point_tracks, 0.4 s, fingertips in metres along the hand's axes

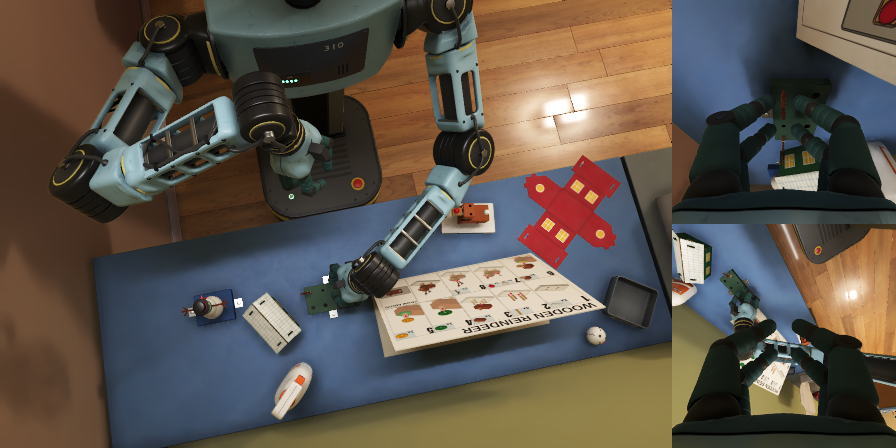R -38 -88 781, 24 25 94, 32 -93 16, 15, tips 18 -15 131, 19 16 131, -19 16 131, -19 -15 131. L 11 145 1086, -29 22 93, 19 97 -17, 17, tips 18 17 131, 19 -16 131, -19 -17 131, -19 16 131. Base. Camera 1869, 0 -18 -98
0: (288.4, 141.2, 0.668)
1: (309.0, 180.2, 0.778)
2: (316.0, 161.0, 0.784)
3 thumb: (0.018, -0.015, 0.131)
4 index: (0.019, 0.016, 0.131)
5 middle: (-0.019, 0.016, 0.131)
6 ring: (-0.019, -0.015, 0.131)
10: (357.3, 279.7, 0.974)
11: (341.4, 293.3, 1.083)
12: (338.3, 277.6, 1.089)
13 thumb: (0.018, 0.017, 0.131)
14 index: (0.019, -0.016, 0.131)
15 middle: (-0.019, -0.017, 0.131)
16 ring: (-0.019, 0.016, 0.131)
base: (0.000, 0.000, 0.000)

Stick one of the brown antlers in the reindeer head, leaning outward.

0: (288.4, 141.3, 0.668)
1: (308.9, 180.3, 0.778)
2: (315.9, 161.1, 0.784)
4 index: (0.019, 0.015, 0.131)
5 middle: (-0.019, 0.015, 0.131)
10: (357.2, 279.3, 0.976)
11: (340.9, 290.7, 1.085)
12: (338.7, 279.4, 1.090)
13 thumb: (0.018, 0.011, 0.131)
14 index: (0.019, -0.011, 0.131)
15 middle: (-0.019, -0.011, 0.131)
16 ring: (-0.019, 0.011, 0.131)
